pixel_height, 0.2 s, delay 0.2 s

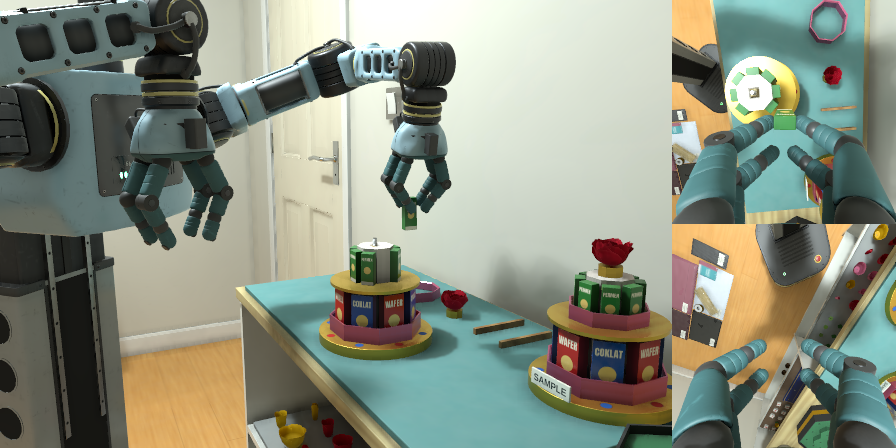R -177 121 642, 0 100 0, 68 0 74, 35, tips 19 -26 131, 19 25 131, -19 26 131, -19 -26 131. L 126 139 954, -5 98 20, 95 -1 31, 18, tips 18 18 131, 19 -16 131, -19 -13 129, -19 12 129. Base. Camera 398, 0 18 98, 100 2 0

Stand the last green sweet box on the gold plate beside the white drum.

R179229277500500500501t500501500i500500500m500500500r500501500 L396240202500489501485t500494498i500510496m500504499r500496499 B500500500
